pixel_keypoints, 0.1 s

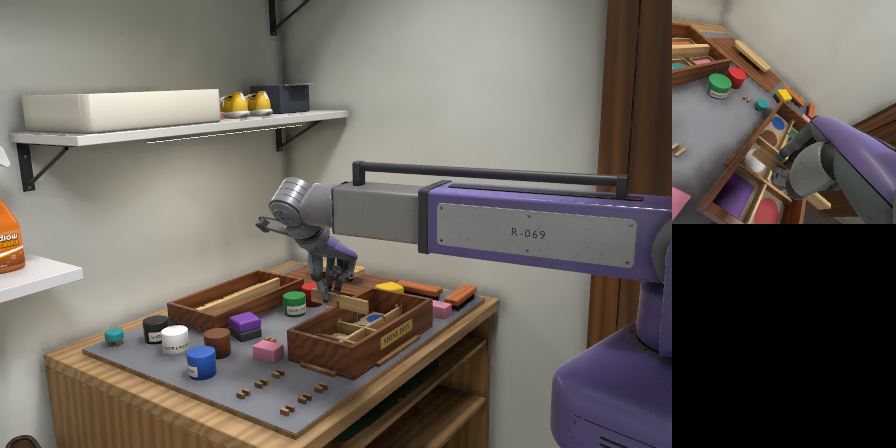R -14 135 1201, 3 98 22, 59 -19 79, 1, tips 14 39 122, 23 56 121, 5 55 123, -8 28 65, -16 31 57. Base. Camera 535, -3 -97 -22

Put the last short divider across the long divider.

R506502534505590536510586532t502518492i499492497m500489495r500500499l501500500 B500500500
